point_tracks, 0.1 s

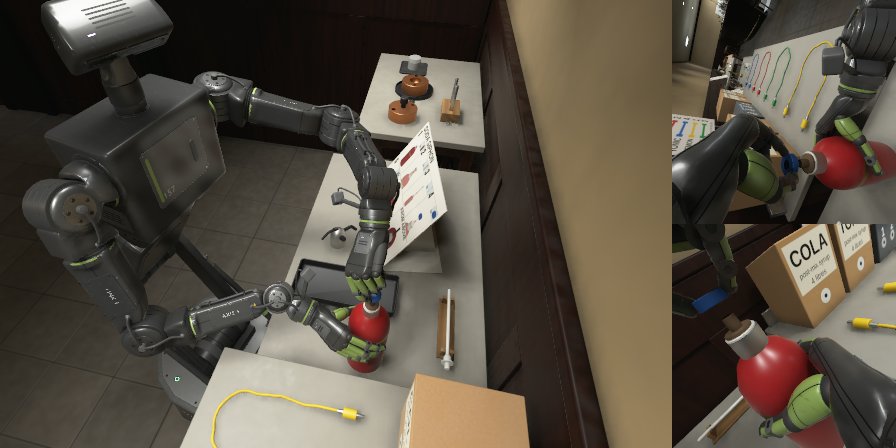R 79 238 911, 85 7 52, 34 68 -65, 89, tips 15 -2 125, 20 105 123, 4 99 127, -13 101 123, -28 105 101. L 75 139 804, 34 80 50, 57 -59 57, 12, tips 15 -28 124, 15 -66 125, 6 -43 64, -10 -41 57, -22 -41 52. Base. Camera 966, 1 -69 -72
0: (324.3, 329.2, 0.849)
1: (360.0, 306.3, 0.947)
2: (378.9, 346.4, 0.875)
3: (0.015, -0.002, 0.125)
4: (0.020, 0.105, 0.123)
5: (0.004, 0.099, 0.127)
6: (-0.013, 0.101, 0.123)
7: (-0.028, 0.105, 0.101)
10: (353.3, 245.8, 0.745)
11: (375.7, 285.8, 0.813)
12: (367.7, 296.4, 0.795)
13: (0.015, -0.028, 0.124)
14: (0.015, -0.066, 0.125)
15: (0.006, -0.043, 0.064)
16: (-0.010, -0.041, 0.057)
17: (-0.022, -0.041, 0.052)
base: (0.000, 0.000, 0.000)

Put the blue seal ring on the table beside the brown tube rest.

0: (324.4, 329.5, 0.849)
1: (361.3, 309.1, 0.942)
2: (377.4, 343.7, 0.881)
3: (0.014, 0.028, 0.126)
4: (0.021, 0.098, 0.125)
5: (0.003, 0.079, 0.126)
6: (-0.013, 0.090, 0.124)
10: (365.5, 240.6, 0.756)
11: (385.5, 281.5, 0.822)
12: (381.0, 288.3, 0.811)
13: (0.016, -0.041, 0.121)
14: (0.017, -0.053, 0.121)
15: (0.006, -0.044, 0.063)
16: (-0.011, -0.042, 0.057)
17: (-0.021, -0.041, 0.051)
